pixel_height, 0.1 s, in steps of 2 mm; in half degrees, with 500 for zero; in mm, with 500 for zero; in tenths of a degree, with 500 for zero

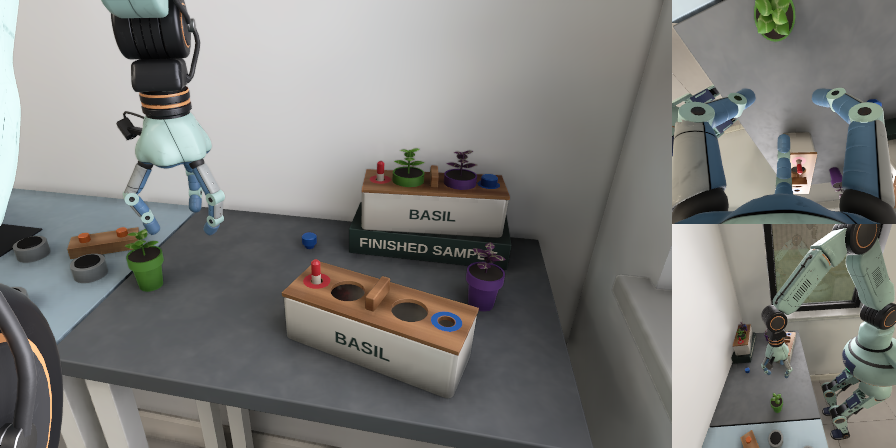R -215 317 610, 0 100 0, 87 0 49, 72, tips 0 -45 146, 38 22 147, -38 22 146. Base. Camera 1261, -1 48 88, 100 1 0

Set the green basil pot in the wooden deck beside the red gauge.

R157212470501480500501t500500500i500500500m500500500
